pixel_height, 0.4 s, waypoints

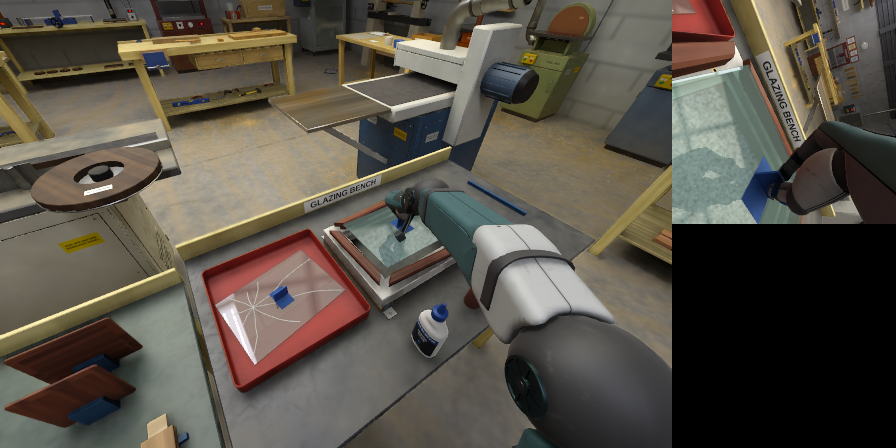R 189 498 556, 37 89 26, -52 -4 85, 0, tips 15 40 124, 17 51 125, 6 45 63. Base. Head 59 43. Camera 622, 0 68 73, 100 0 0

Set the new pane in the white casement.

R401226093502501501500t504533482i507467479m500500500
